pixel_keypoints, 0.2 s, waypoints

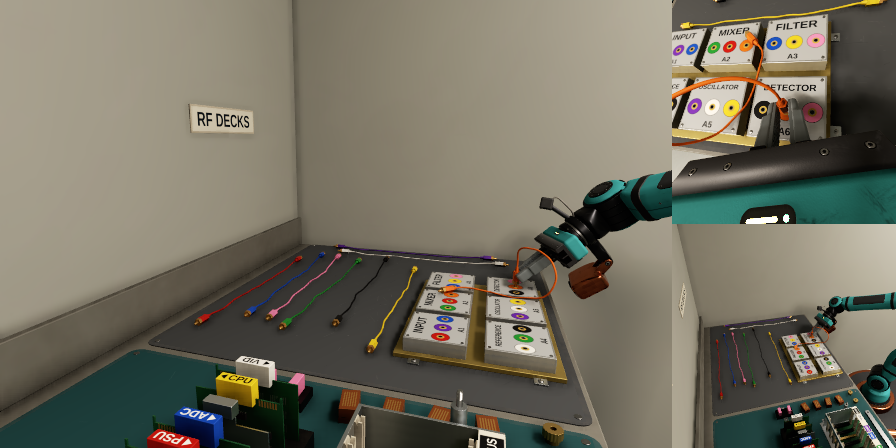R 390 106 903, -75 64 17, 8 -18 98, 12. Base. Camera 342, -1 -98 -19

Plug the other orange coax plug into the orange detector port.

R730528503684583510680579496 B500500500
